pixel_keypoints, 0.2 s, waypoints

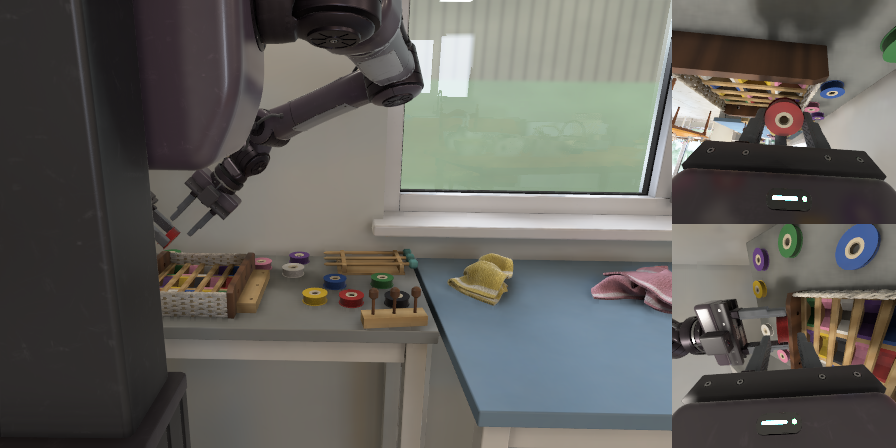R -329 -3 1014, -72 67 20, 70 69 18, 38. L -369 26 1024, 70 69 17, 2 -26 96, 51. Camera 411, 1 -96 -27

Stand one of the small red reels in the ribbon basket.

R383445502 L290459500337511496327523504
